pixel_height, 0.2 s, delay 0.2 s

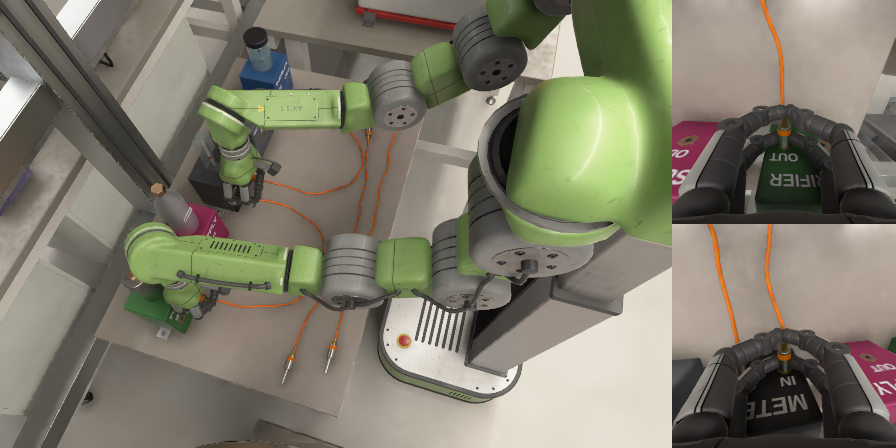R -247 907 497, -5 99 -15, -29 -16 -94, 0, tips 19 -6 143, 18 4 142, -18 12 145, -18 -12 145. L -319 907 267, -1 100 1, -28 0 -96, 0, tips 19 6 144, 18 -4 143, -18 -12 145, -18 13 146. Base. Camera 962, -5 90 42, 100 6 0

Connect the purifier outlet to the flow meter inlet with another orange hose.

R247195057500500500531t499483503i500522504m500512501r500489501 L203296057500500500531t500517503i500478504m500488501r500511501 B500500500
